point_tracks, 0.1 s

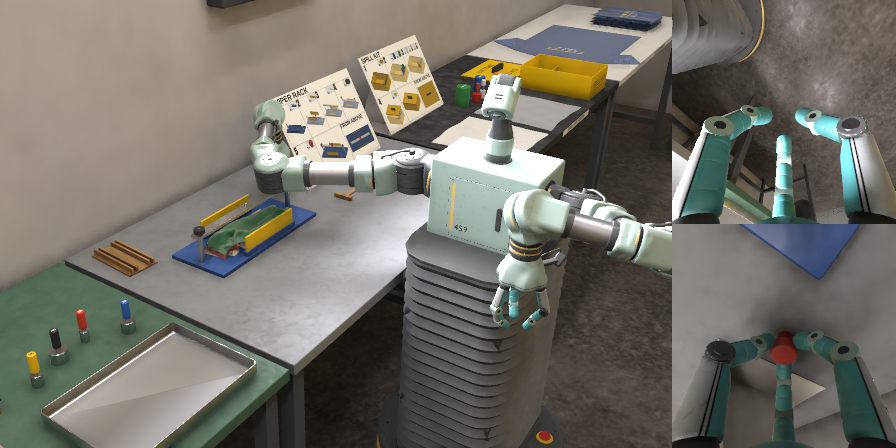R -175 -127 2284, 9 81 58, -84 -26 48, 23, tips 0 -19 146, 17 10 147, -17 10 146. L 353 188 1445, 0 88 47, 83 27 -50, 31, tips 0 23 147, 20 -12 147, -21 -12 146. Base. Camera 1822, 0 -88 -48
0: (273.4, 148.7, 2.214)
1: (284.3, 183.8, 2.274)
2: (273.1, 180.6, 2.295)
3: (0.000, -0.019, 0.146)
4: (0.017, 0.010, 0.147)
5: (-0.017, 0.010, 0.146)
10: (522.0, 266.4, 1.388)
11: (527.2, 322.9, 1.432)
12: (502.5, 314.3, 1.458)
13: (0.000, 0.023, 0.147)
14: (0.020, -0.012, 0.147)
15: (-0.021, -0.012, 0.146)
base: (0.000, 0.000, 0.000)

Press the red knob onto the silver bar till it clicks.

0: (273.3, 148.7, 2.214)
1: (282.3, 183.2, 2.278)
2: (275.0, 181.1, 2.291)
3: (0.000, -0.003, 0.138)
4: (-0.004, -0.003, 0.133)
5: (0.002, -0.002, 0.135)
10: (522.1, 266.4, 1.388)
11: (527.4, 322.9, 1.432)
12: (502.4, 314.2, 1.458)
15: (-0.021, -0.012, 0.147)
